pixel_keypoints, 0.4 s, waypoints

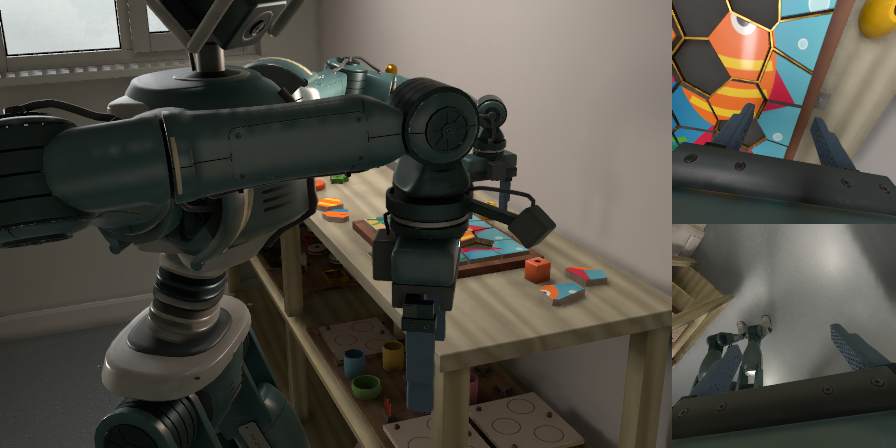R 79 117 675, 3 94 33, -21 33 -92, 110. L 314 -29 1636, 2 94 34, 94 -13 30, 71. Base. Camera 597, -3 -94 -33

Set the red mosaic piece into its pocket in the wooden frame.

R591505500 L713417418728501422689512418
